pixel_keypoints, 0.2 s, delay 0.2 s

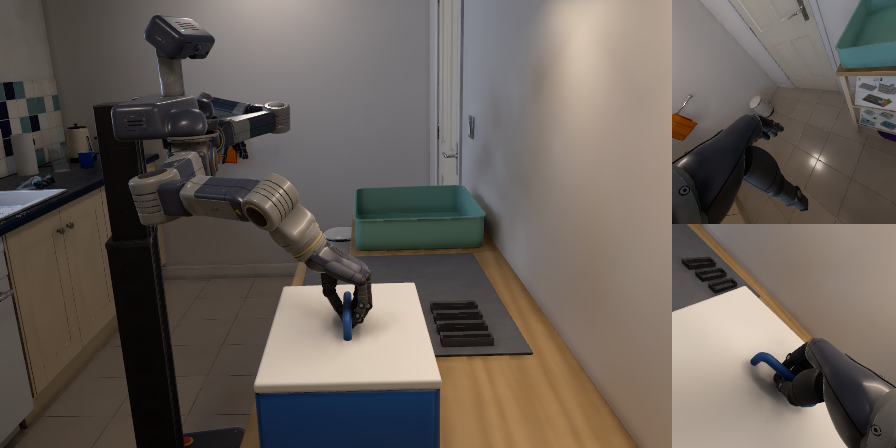R 19 154 992, 4 96 26, 99 -7 10, 0, tips 15 45 122, 23 50 124, 4 47 123, -12 50 120, -27 53 109. L -382 -247 2234, 5 96 26, -58 24 -78, 96, tips 15 12 123, 21 -106 124, 4 -106 125, -13 -107 122, -28 -104 102. Base. Camera 612, -4 -96 -27

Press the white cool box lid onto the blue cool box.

R508531498503634498518633498t504523488i496488495m501495497r500499500l500499500 L395352499387403499409396499 B500500500
